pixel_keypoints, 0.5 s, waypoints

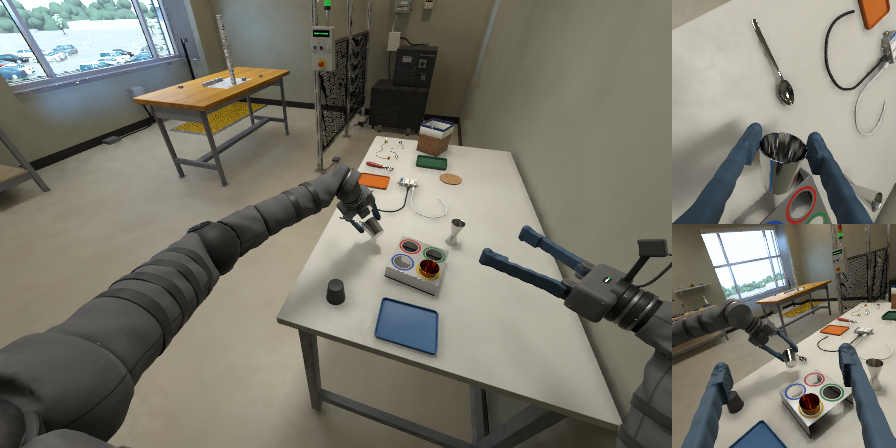R 331 41 511, -54 -46 70, 84 -29 46, 124. L 104 -8 872, 35 38 86, 78 -62 -5, 52. Camera 637, 0 -77 -64

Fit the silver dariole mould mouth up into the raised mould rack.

R744587500 L518476497548484463532492502
